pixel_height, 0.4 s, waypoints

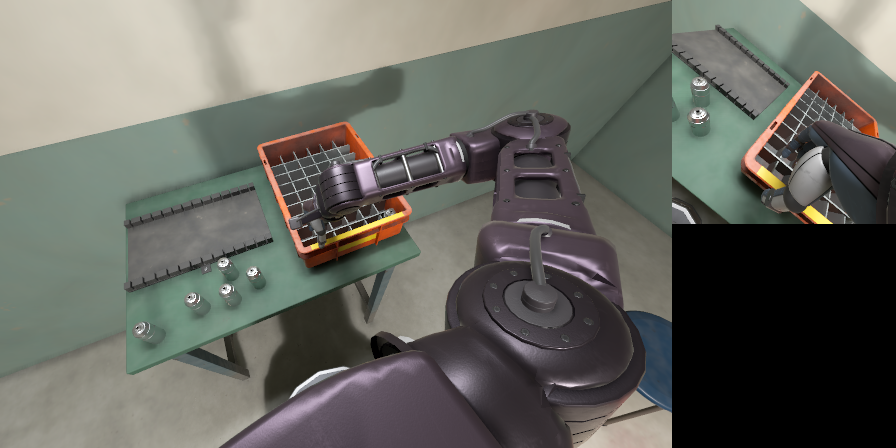R -44 507 313, 0 97 -24, -42 22 88, 28, tips 13 11 105, 13 68 105, 5 37 62, -8 34 56, -18 33 50. Base. Head -33 56. Camera 662, 0 83 56, 100 0 0

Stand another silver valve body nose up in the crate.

R247262152492474523501t500500500i500500500m500500500r500500500l500500499 B500500500 E501500
